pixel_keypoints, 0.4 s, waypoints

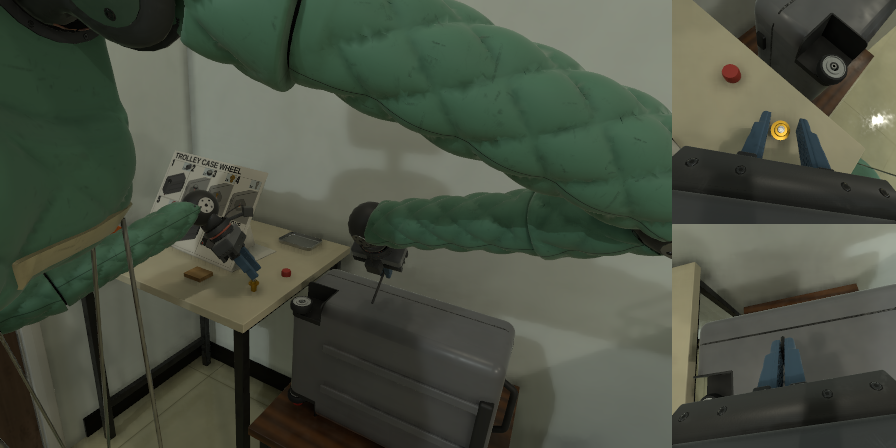R 116 111 970, 24 53 81, 89 21 -40, 4. L -211 120 1071, 57 77 31, 3 35 -94, 34. Base. Camera 559, 7 -93 -35

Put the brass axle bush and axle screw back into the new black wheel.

R540531500544567499551570501 L388525507416584506419570506 B500500500
